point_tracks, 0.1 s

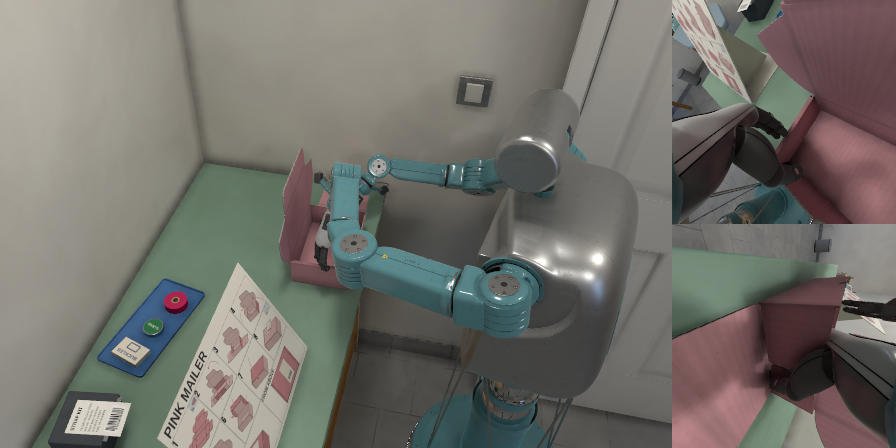R -28 -8 1831, -73 34 60, -16 76 -63, 0, tips 16 35 124, 20 51 125, 5 50 125. L -10 64 1623, 15 49 86, 46 -80 38, 58, tips 15 -19 124, 21 -86 125, 4 -97 128. Base. Camera 2085, 1 -73 -68
0: (356.2, 205.7, 1.759)
1: (325.9, 217.6, 1.838)
2: (324.7, 222.9, 1.825)
3: (0.016, 0.035, 0.124)
4: (0.020, 0.051, 0.125)
5: (0.005, 0.050, 0.125)
10: (323.5, 225.4, 1.520)
11: (337.9, 235.7, 1.638)
12: (324.0, 260.5, 1.609)
13: (0.015, -0.019, 0.124)
14: (0.021, -0.086, 0.125)
15: (0.004, -0.097, 0.128)
base: (0.000, 0.000, 0.000)

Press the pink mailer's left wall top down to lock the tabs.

0: (356.4, 206.7, 1.763)
1: (326.0, 217.9, 1.842)
2: (324.6, 224.1, 1.828)
3: (0.016, 0.034, 0.123)
4: (0.020, 0.054, 0.125)
5: (0.005, 0.053, 0.125)
10: (321.9, 220.8, 1.530)
11: (340.3, 236.4, 1.640)
12: (321.3, 256.5, 1.616)
13: (0.015, -0.017, 0.124)
14: (0.021, -0.078, 0.126)
15: (0.004, -0.087, 0.127)
